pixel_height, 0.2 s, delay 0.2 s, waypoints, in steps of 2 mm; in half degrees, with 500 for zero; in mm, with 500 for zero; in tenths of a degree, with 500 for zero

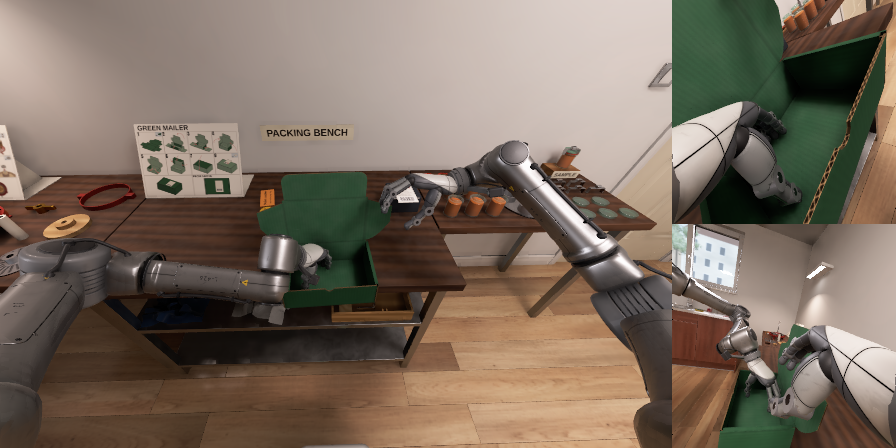R 148 370 452, -58 76 -30, -81 -50 31, 54, tips 13 16 134, 25 86 135, 7 86 135, -11 86 131. L -57 589 437, 0 100 1, -48 1 -88, 85, tips 10 0 134, 25 -101 136, 7 -102 135, -11 -102 132. Base. Camera 1387, 0 66 75, 100 0 0

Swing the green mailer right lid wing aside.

R396196522478513523501t500501500i500500500m500500500r500500500 L315279392500499499504t500504500i500500500m501499501r498496499 B500500500
